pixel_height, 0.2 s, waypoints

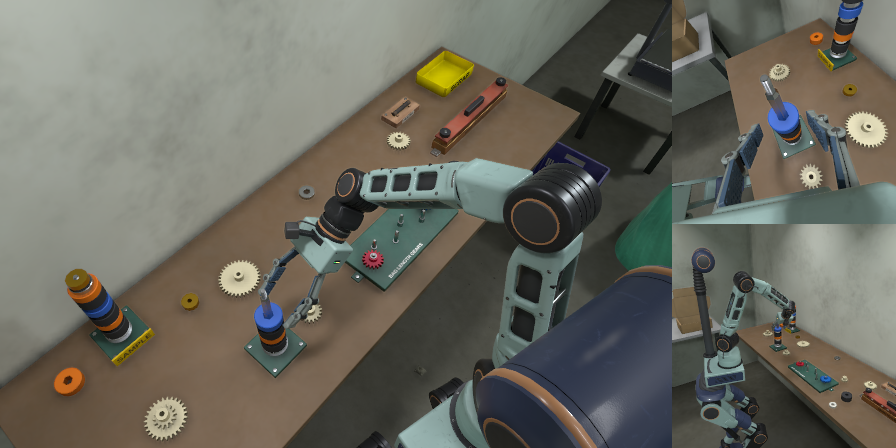R -104 891 463, -54 73 -42, -61 0 79, 78. Base. Camera 1071, 1 80 59, 100 -1 0

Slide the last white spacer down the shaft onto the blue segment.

R299286188500502500500 B500500500
